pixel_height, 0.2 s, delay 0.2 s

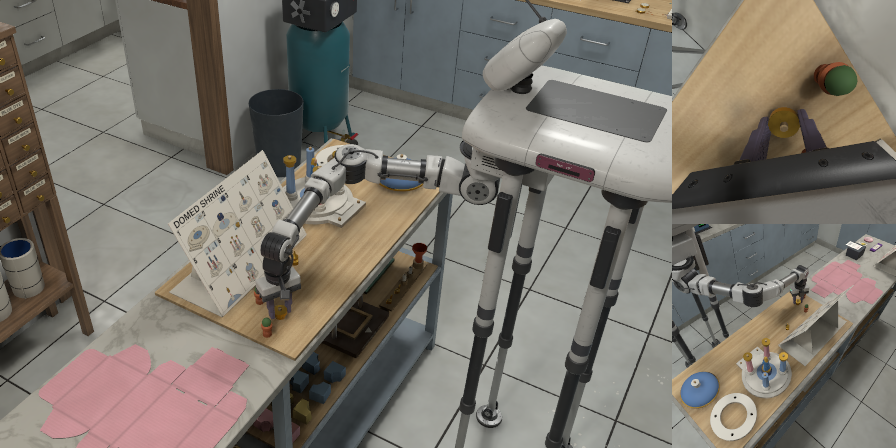R -148 1443 1480, 0 100 0, -87 0 -49, 38. Base. Camera 1477, 0 61 79, 100 0 0

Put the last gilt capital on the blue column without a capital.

R281288075500500500490 B500500500
